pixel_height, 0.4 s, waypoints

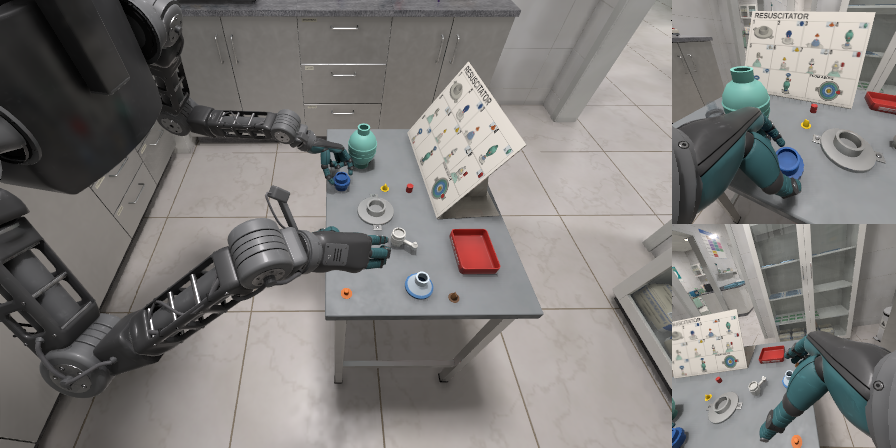R 34 493 362, 15 72 68, 98 0 -21, 96, tips 15 -12 123, 21 106 124, 4 106 125, -13 107 122. L 19 700 755, 34 82 -46, -80 0 -60, 37, tips 15 -10 125, 15 -82 125, 6 -44 74, -10 -41 66. Base. Camera 748, 0 78 63, 100 0 0

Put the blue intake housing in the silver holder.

R352237255 L340175047500500500493t500496500i500507500m500500500r500500500 B500500500
